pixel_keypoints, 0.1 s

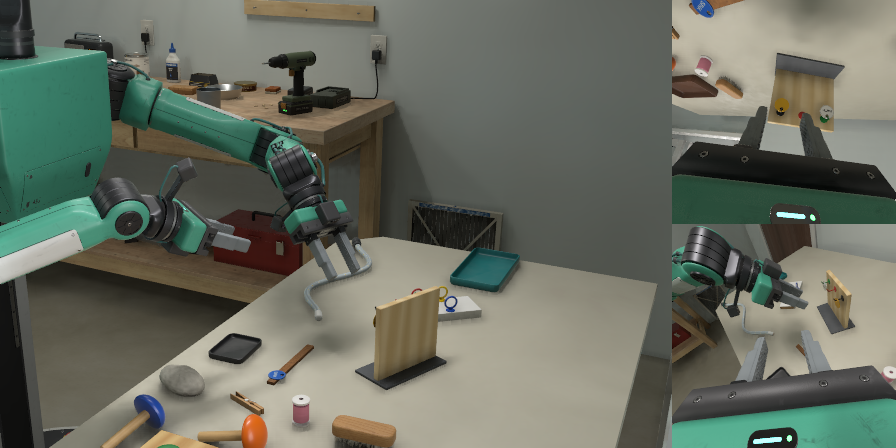R -166 22 1329, 71 21 67, 57 40 -72, 44. L 10 79 1440, 43 86 -26, 76 -20 61, 43. Camera 707, 2 -95 -32

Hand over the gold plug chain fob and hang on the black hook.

done
